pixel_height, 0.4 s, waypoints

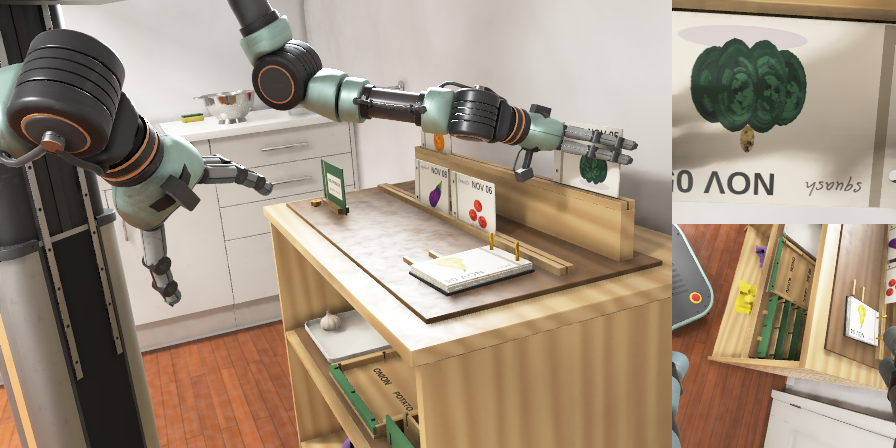R -148 180 619, 22 70 68, 62 -64 45, 126, tips 0 -75 146, 12 74 147, -12 74 147. L 409 207 1031, 89 34 31, -33 0 95, 126, tips 0 89 137, 12 -87 138, -12 -88 137. Base. Camera 390, -3 28 96, 100 10 0

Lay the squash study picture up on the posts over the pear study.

R212234210 L570132212506508510500t500492505i500505503m500507504 B500500500
